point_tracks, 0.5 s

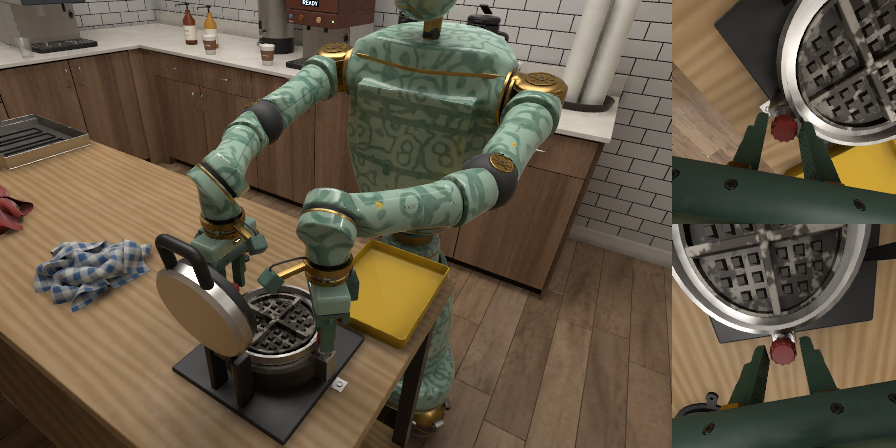R -187 110 752, -4 84 54, -48 45 -75, 33. L -18 173 666, -4 85 52, -19 -52 83, 33. Base. Camera 604, 4 -85 -53
0: (223.3, 228.7, 0.688)
1: (239.7, 276.9, 0.772)
2: (219.7, 293.9, 0.732)
10: (326.3, 272.9, 0.603)
11: (321.1, 321.1, 0.688)
12: (326.6, 346.0, 0.643)
base: (0.000, 0.000, 0.000)

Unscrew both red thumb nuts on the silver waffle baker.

0: (223.6, 228.3, 0.688)
1: (240.5, 276.9, 0.772)
2: (219.5, 293.3, 0.733)
10: (325.9, 272.6, 0.603)
11: (321.5, 320.8, 0.688)
12: (325.7, 345.9, 0.643)
